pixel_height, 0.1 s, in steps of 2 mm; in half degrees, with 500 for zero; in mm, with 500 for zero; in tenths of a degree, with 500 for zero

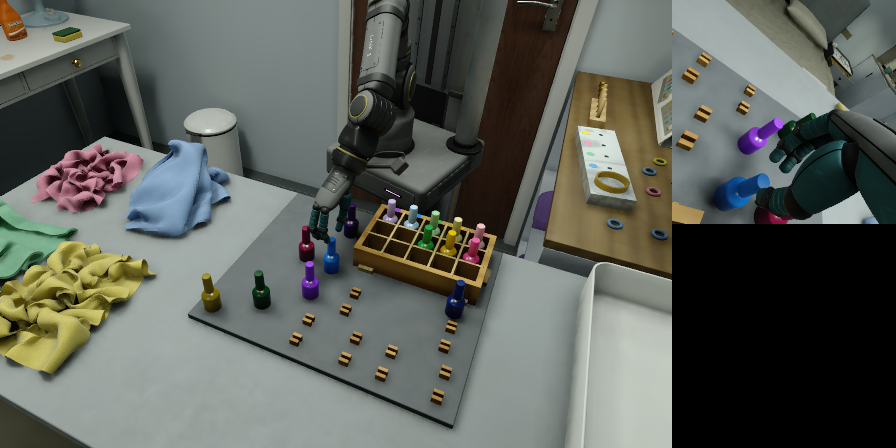R -1 550 647, 0 100 0, -71 0 -71, 24, tips 12 21 105, 20 57 105, 6 57 105. Base. Camera 1439, 1 64 77, 100 -1 0

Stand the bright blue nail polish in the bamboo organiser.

R331235439500500500490t500507500i500495500m500496500 B500500500
